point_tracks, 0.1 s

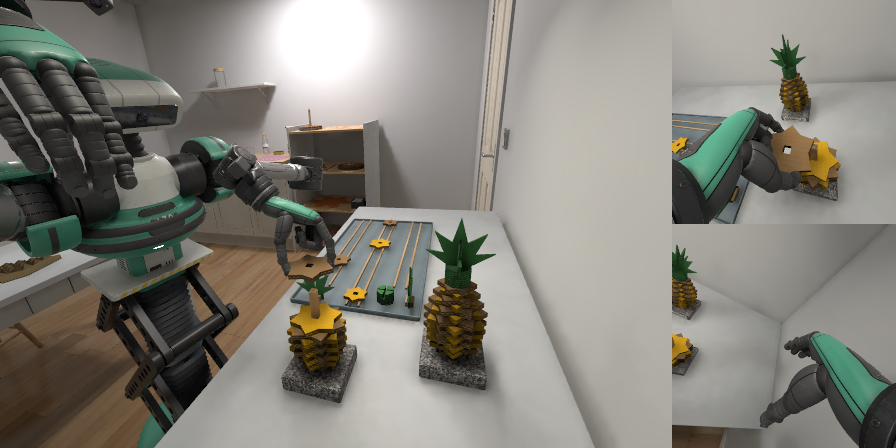R -221 -46 277, 7 94 35, 83 14 -54, 96, tips 15 -12 123, 21 106 124, 4 106 125, -13 107 122, -28 104 102. L -50 74 561, 16 99 -4, -97 15 -17, 41, tips 15 -10 124, 15 -87 125, 6 -45 63, -10 -42 56, -22 -41 51. Base. Camera 468, -7 -93 -35
0: (32.2, 14.2, 0.235)
1: (64.5, 168.7, 0.308)
2: (116.1, 175.0, 0.245)
3: (0.015, -0.012, 0.123)
4: (0.021, 0.106, 0.124)
5: (0.004, 0.106, 0.125)
6: (-0.013, 0.107, 0.122)
7: (-0.028, 0.104, 0.102)
10: (297.0, 198.5, 0.566)
11: (290.3, 266.7, 0.556)
12: (323.6, 260.9, 0.566)
13: (0.015, -0.010, 0.124)
14: (0.015, -0.087, 0.125)
15: (0.006, -0.045, 0.063)
16: (-0.010, -0.042, 0.056)
17: (-0.022, -0.041, 0.051)
base: (0.000, 0.000, 0.000)

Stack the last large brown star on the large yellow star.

0: (31.1, 14.5, 0.234)
1: (63.8, 169.1, 0.308)
2: (115.4, 175.7, 0.245)
10: (297.5, 204.0, 0.535)
11: (295.0, 275.6, 0.527)
12: (321.5, 270.8, 0.535)
13: (0.016, -0.022, 0.123)
14: (0.016, -0.075, 0.125)
16: (-0.011, -0.043, 0.056)
17: (-0.021, -0.041, 0.052)
